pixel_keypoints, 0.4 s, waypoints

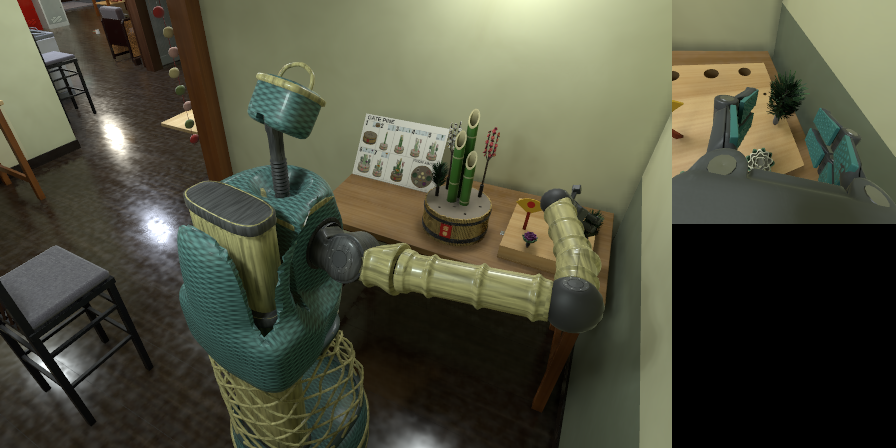R 828 -18 1430, 73 20 66, 50 51 -70, 74. Base. Camera 1020, -3 -80 -59

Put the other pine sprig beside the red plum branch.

R739487537740487534764508536 B500500500
